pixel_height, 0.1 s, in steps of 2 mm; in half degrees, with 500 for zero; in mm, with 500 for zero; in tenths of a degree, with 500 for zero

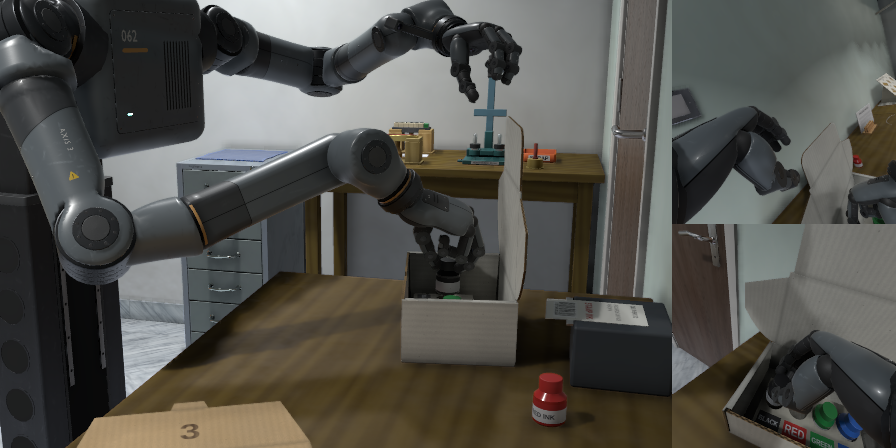R 161 305 1100, 11 91 40, 99 -7 -12, 16, tips 17 29 123, 25 63 125, 6 61 125, -13 42 57. L 222 57 1182, 9 78 -62, -60 54 59, 39, tips 17 -19 123, 26 -74 125, 6 -75 125, -13 -40 67. Base. Camera 1192, 0 22 97, 100 1 0

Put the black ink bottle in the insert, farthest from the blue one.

R448261442500500500486t501515496i499493498m500492497r500499501 L485082567500500500501t500500500i500501499m500500500r500500500 B500500500
